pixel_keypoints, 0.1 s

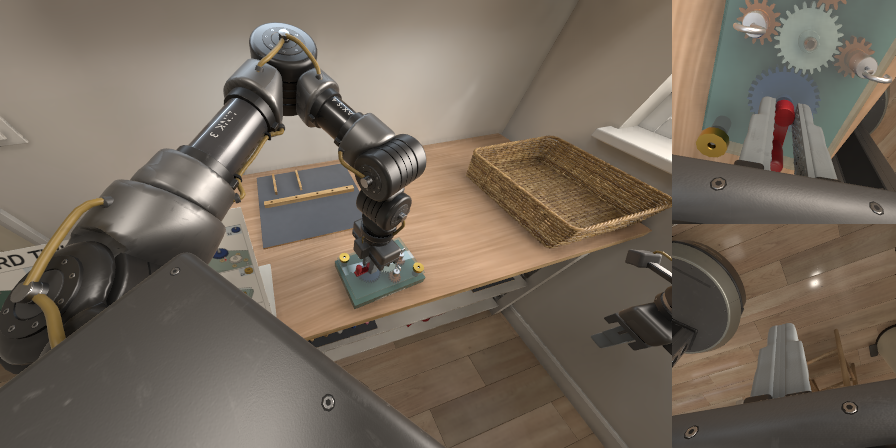R 472 203 393, 0 65 76, 99 -13 11, 0. L 84 101 554, 0 66 75, 47 66 -58, 16. Base. Head 33 49. Camera 1390, 0 -66 -75

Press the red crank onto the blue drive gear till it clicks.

R844636501 L539514500536566505530553496 B500500500
